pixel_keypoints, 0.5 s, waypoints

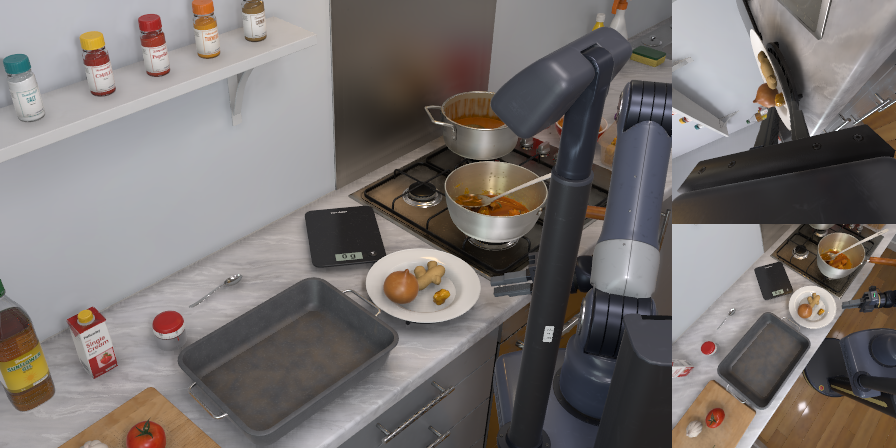R 333 128 1574, -92 17 36, 34 80 50, 18. Camera 1097, -3 -81 -59

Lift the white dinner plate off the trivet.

R696605502636596505639617505
